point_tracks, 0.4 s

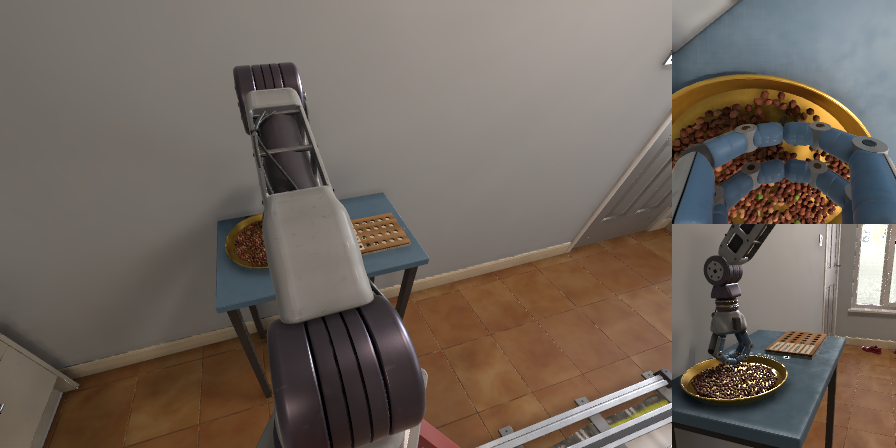R -189 6 1021, 0 78 63, 97 15 -19, 0, tips 18 -7 130, 18 6 130, -18 6 130, -18 -6 130. Head -69 42. Camera 707, 0 -75 -66
0: (276.5, 196.1, 0.945)
1: (278.2, 224.3, 1.023)
2: (283.5, 225.2, 1.019)
3: (0.018, -0.007, 0.130)
4: (0.018, 0.006, 0.130)
5: (-0.018, 0.006, 0.130)
6: (-0.018, -0.006, 0.130)
head: (-1.198, 0.727)

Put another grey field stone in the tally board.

0: (276.4, 201.1, 0.948)
1: (278.8, 227.2, 1.032)
2: (284.2, 227.9, 1.029)
3: (0.018, -0.005, 0.129)
4: (0.018, 0.004, 0.129)
5: (-0.018, 0.004, 0.129)
6: (-0.018, -0.004, 0.129)
